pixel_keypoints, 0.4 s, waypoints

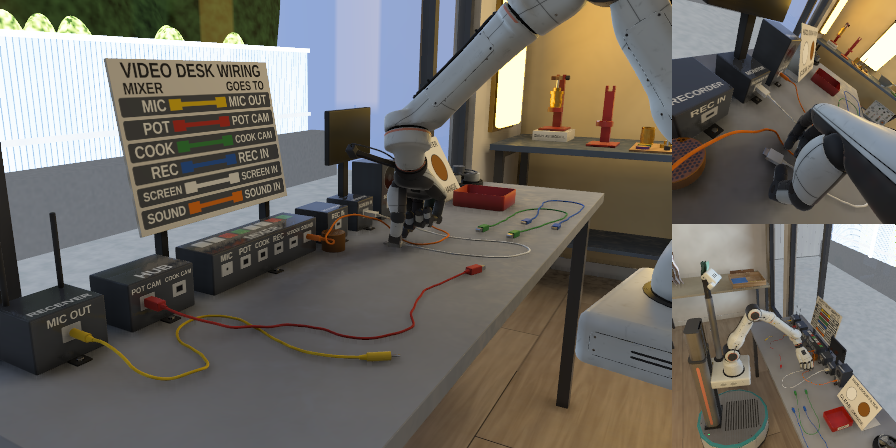R 144 39 1303, -9 95 29, 39 -23 89, 17, tips 24 40 154, 24 94 156, 9 61 105, -14 57 94, -30 56 85. Base. Camera 372, 0 -97 -25

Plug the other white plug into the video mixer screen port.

R567458505558540502564533507i500500500m500500500r500501499l500500500 B500500500
